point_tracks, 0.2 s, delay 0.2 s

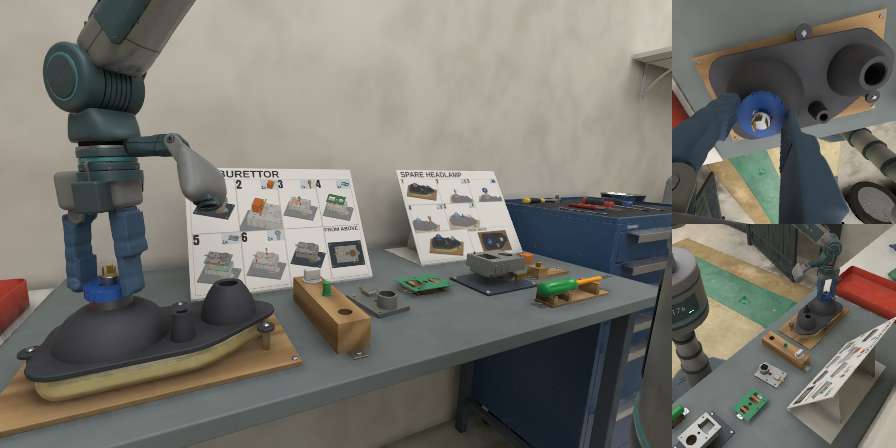R -272 78 441, 5 98 17, 100 -3 -10, 53. Base. Camera 285, 2 -98 -18
0: (113.2, 191.1, 0.420)
1: (101.9, 283.0, 0.445)
2: (154.2, 282.3, 0.438)
base: (0.000, 0.000, 0.000)

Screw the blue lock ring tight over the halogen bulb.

0: (106.1, 195.3, 0.413)
1: (108.5, 285.7, 0.448)
2: (125.8, 294.7, 0.408)
